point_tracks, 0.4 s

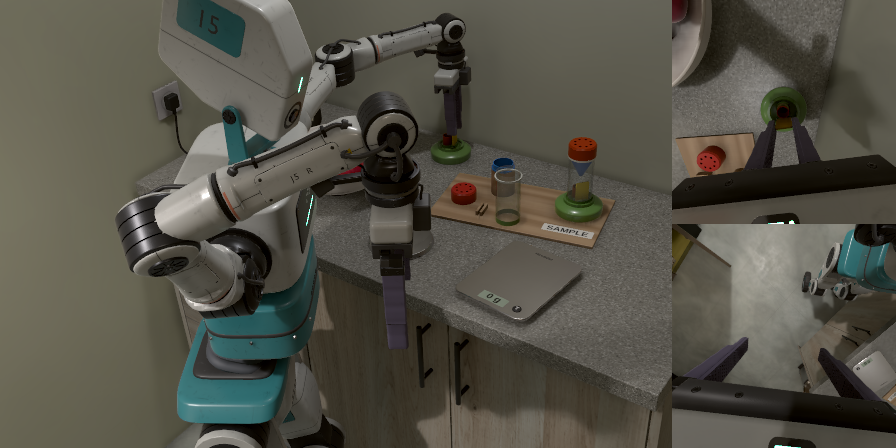R 83 103 1101, 10 83 54, 9 -55 83, 128. L 298 -244 2142, 12 84 53, 42 -53 74, 29. Base. Camera 1076, -10 -83 -54
0: (393.3, 225.7, 1.036)
1: (397.0, 340.9, 1.040)
2: (400.3, 268.7, 1.163)
10: (451.1, 81.7, 2.078)
11: (456.3, 121.7, 2.160)
12: (450.2, 130.3, 2.124)
base: (0.000, 0.000, 0.000)

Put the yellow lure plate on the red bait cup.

0: (393.0, 225.1, 1.036)
1: (396.7, 340.2, 1.040)
2: (400.0, 268.2, 1.163)
10: (451.1, 82.1, 2.084)
11: (455.6, 121.9, 2.166)
12: (449.9, 130.2, 2.131)
